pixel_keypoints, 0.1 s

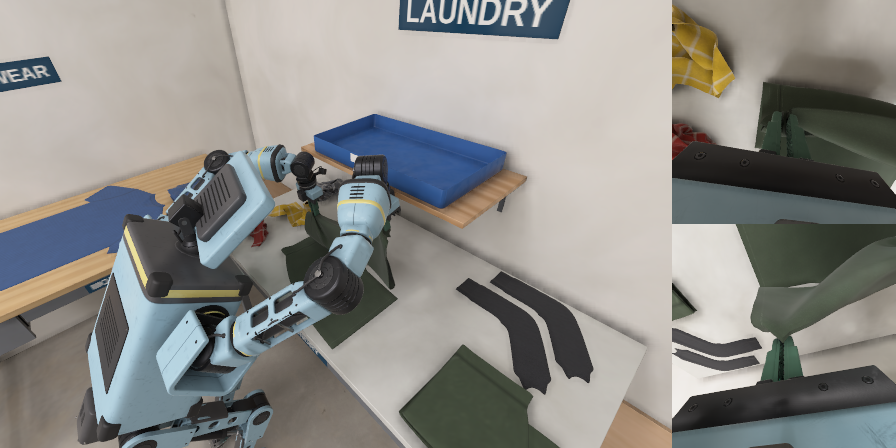R 143 3 954, 27 66 70, -61 -45 66, 3. L -81 -50 1267, 16 74 65, 60 45 -66, 9. Base. Camera 860, -6 -80 -59

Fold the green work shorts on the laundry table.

R540456500552504497544496503 L472441500479481503477478497 B500500500
